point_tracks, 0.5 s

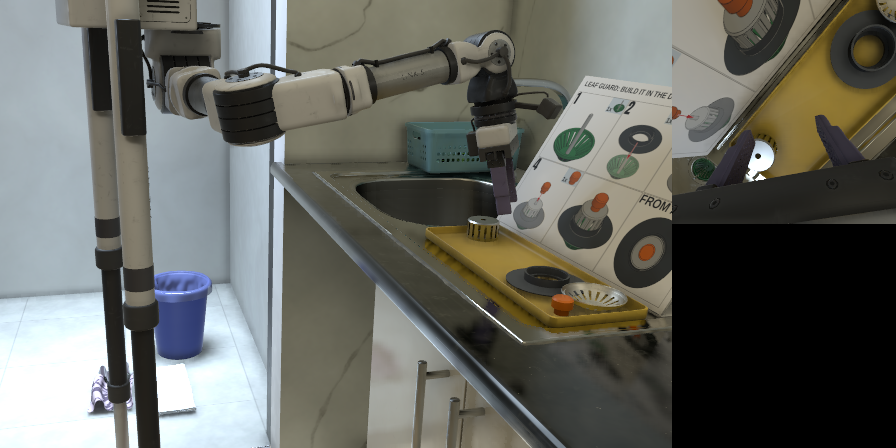R 265 -36 1087, 18 96 20, -34 25 -91, 72. Base. Camera 1196, 4 -96 -28
0: (495.1, 122.7, 1.063)
1: (509.2, 193.1, 1.128)
2: (502.3, 206.3, 1.045)
base: (0.000, 0.000, 0.000)

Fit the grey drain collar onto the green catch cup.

0: (529.5, 136.1, 0.949)
1: (543.6, 214.4, 1.013)
2: (535.6, 230.2, 0.930)
